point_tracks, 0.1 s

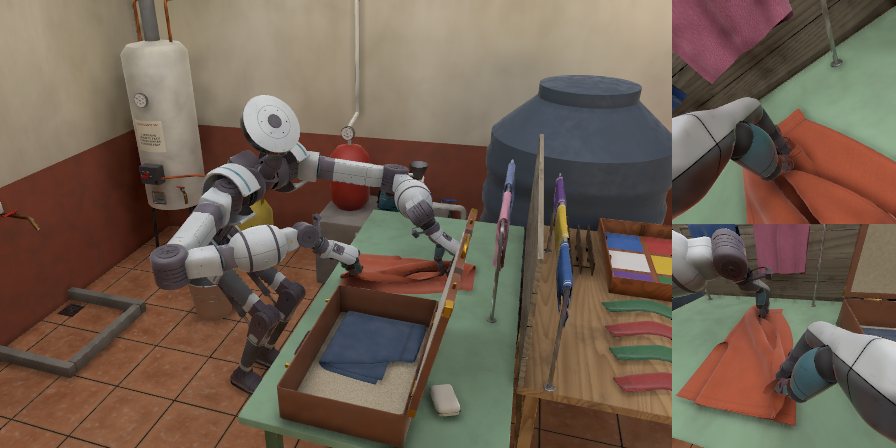R 56 158 2013, 22 54 81, 92 15 -35, 0, tips 20 45 154, 29 63 155, 6 65 153. L 421 182 2077, 3 90 44, -95 -12 30, 0, tips 21 -43 154, 29 -62 155, 7 -60 153. Base. Camera 1114, -2 -90 -44
0: (343.7, 249.6, 1.916)
1: (347.9, 265.7, 2.017)
2: (353.0, 266.7, 2.010)
3: (0.020, 0.045, 0.154)
4: (0.029, 0.063, 0.155)
5: (0.006, 0.065, 0.153)
10: (448.8, 243.2, 2.025)
11: (444.1, 270.9, 2.080)
12: (449.5, 271.6, 2.074)
13: (0.021, -0.043, 0.154)
14: (0.029, -0.062, 0.155)
15: (0.007, -0.060, 0.153)
base: (0.000, 0.000, 0.000)

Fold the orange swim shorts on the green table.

0: (343.9, 248.9, 1.917)
1: (348.1, 265.0, 2.017)
2: (353.2, 266.0, 2.010)
3: (0.025, 0.077, 0.140)
4: (0.029, 0.040, 0.145)
5: (0.007, 0.057, 0.150)
10: (448.9, 243.1, 2.025)
11: (444.3, 270.8, 2.080)
12: (449.6, 271.6, 2.074)
13: (0.025, -0.076, 0.140)
14: (0.029, -0.040, 0.144)
15: (0.007, -0.054, 0.148)
